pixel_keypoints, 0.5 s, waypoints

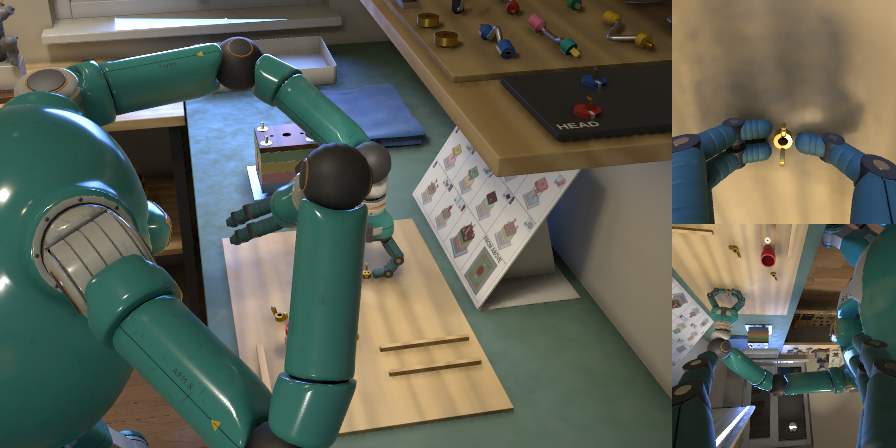R -57 -6 1062, -24 17 95, -95 18 -27, 126, tips 0 -75 146, 12 74 147, -12 74 147. L 57 98 1516, 0 86 51, 100 2 -3, 19, tips 0 18 129, 12 -18 130, -12 -18 130. Base. Camera 877, 0 -86 -52

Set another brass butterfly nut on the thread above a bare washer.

R475464500t500500500i500500500m500500500 L531495500537579500522578500t500495500i500509500m500509500
